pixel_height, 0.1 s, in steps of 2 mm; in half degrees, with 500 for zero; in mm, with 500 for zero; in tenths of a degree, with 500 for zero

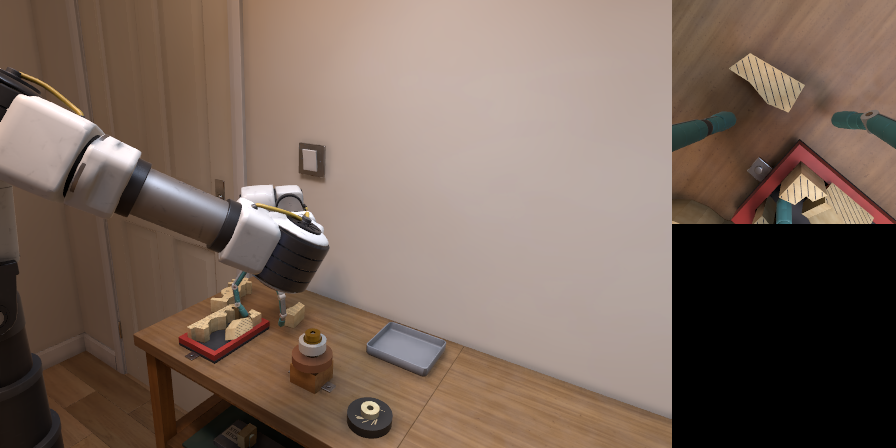R -145 551 953, 7 99 10, -40 12 -91, 104, tips 0 -58 200, 50 29 200, -51 29 199. Base. Camera 1394, 1 31 95, 100 -4 0

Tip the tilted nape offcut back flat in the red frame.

R265303433500500500501t500500500i500500500m500500500 B500500500
